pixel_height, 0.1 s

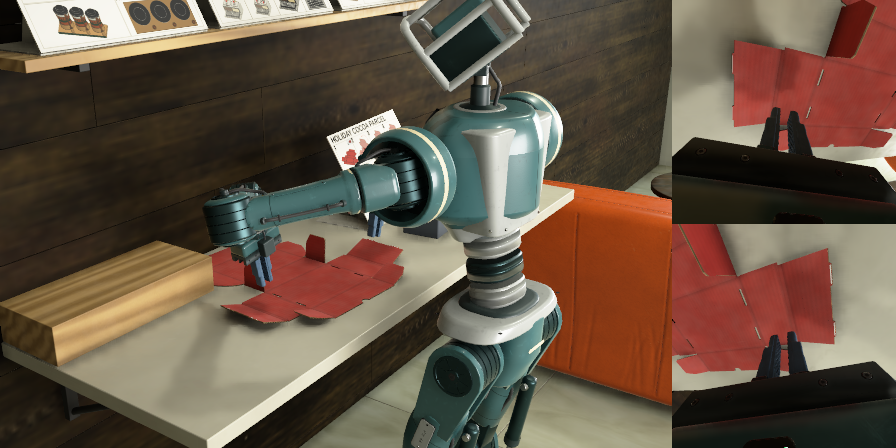R 89 742 1965, -15 98 -16, 65 22 73, 11. L -171 740 1674, 13 97 18, 65 -22 73, 12. Base. Camera 830, 0 34 94, 100 1 0

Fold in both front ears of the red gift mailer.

R390238077499499498494 L276289078498501501494 B500500500
